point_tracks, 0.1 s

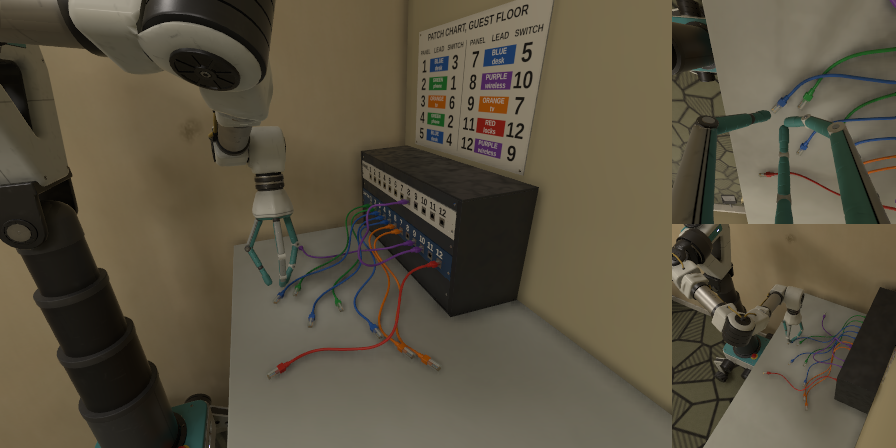R -121 125 707, 8 98 21, 98 -4 -20, 16, tips 0 -29 199, 6 3 199, -6 4 200. Base. Camera 1262, -6 -92 -40
0: (274.2, 226.9, 0.683)
1: (273.0, 279.6, 0.711)
2: (288.2, 279.6, 0.704)
3: (0.000, -0.029, 0.199)
4: (0.006, 0.003, 0.199)
5: (-0.006, 0.004, 0.200)
base: (0.000, 0.000, 0.000)

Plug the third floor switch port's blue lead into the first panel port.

0: (276.9, 234.4, 0.705)
1: (275.7, 285.5, 0.731)
2: (290.1, 285.5, 0.724)
3: (0.000, -0.028, 0.199)
4: (0.006, 0.003, 0.200)
5: (-0.005, 0.003, 0.200)
